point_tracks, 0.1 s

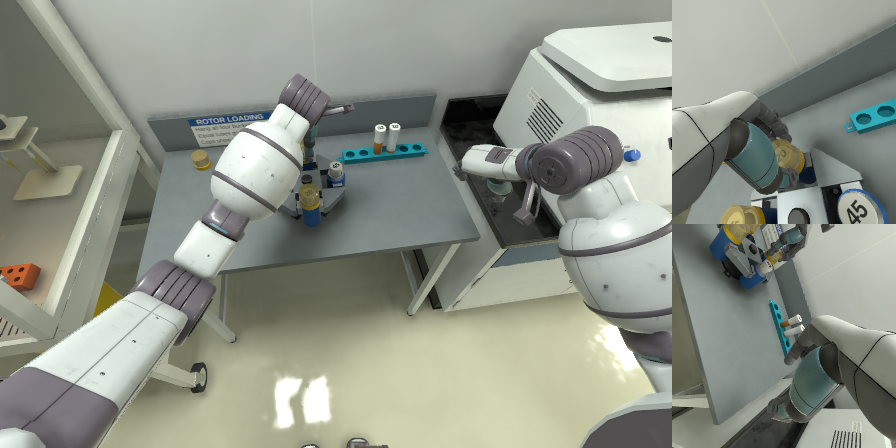R 327 -88 706, 30 27 91, -69 -60 40, 42, tips 21 16 153, 21 100 155, 8 55 93. L -90 -214 862, -2 56 83, 37 77 -52, 42, tips 22 -25 153, 34 -86 155, 9 -89 155. Base. Camera 1500, 0 -56 -83
0: (485.2, 161.0, 0.596)
1: (489.8, 192.1, 0.693)
2: (466.2, 177.3, 0.718)
3: (0.021, 0.016, 0.153)
4: (0.021, 0.100, 0.155)
5: (0.008, 0.055, 0.093)
10: (299.6, 109.6, 0.762)
11: (306.5, 154.0, 0.846)
12: (299.6, 139.7, 0.878)
13: (0.022, -0.025, 0.153)
14: (0.034, -0.086, 0.155)
15: (0.009, -0.089, 0.155)
base: (0.000, 0.000, 0.000)

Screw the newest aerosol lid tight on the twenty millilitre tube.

0: (485.0, 161.0, 0.597)
1: (489.8, 192.1, 0.694)
2: (466.1, 177.3, 0.719)
3: (0.022, 0.015, 0.153)
4: (0.021, 0.101, 0.155)
5: (0.008, 0.054, 0.092)
10: (298.4, 110.3, 0.764)
11: (300.9, 153.0, 0.850)
12: (304.0, 141.5, 0.876)
13: (0.022, -0.039, 0.151)
14: (0.033, -0.078, 0.153)
15: (0.008, -0.081, 0.153)
